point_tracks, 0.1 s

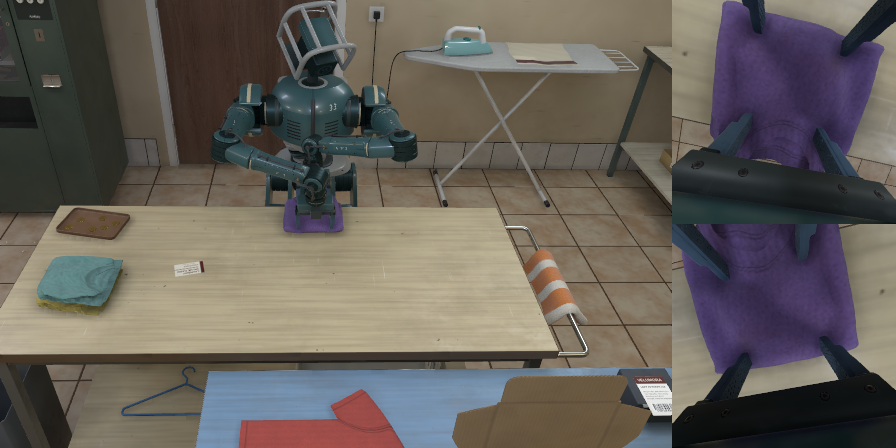R -68 3 1955, -4 65 76, 100 -2 7, 95. L -78 -66 2051, -1 92 39, -100 1 -7, 85. Base. Camera 2050, 3 -80 -59
0: (314.7, 198.5, 1.864)
1: (296.2, 224.2, 1.951)
2: (331.7, 223.6, 1.959)
10: (312.1, 169.8, 2.004)
11: (296.7, 203.7, 2.047)
12: (327.5, 203.3, 2.055)
base: (0.000, 0.000, 0.000)

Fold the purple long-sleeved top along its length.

0: (314.8, 197.7, 1.870)
1: (296.4, 223.3, 1.956)
2: (331.8, 222.7, 1.965)
10: (312.1, 169.2, 2.010)
11: (296.7, 203.0, 2.053)
12: (327.4, 202.6, 2.061)
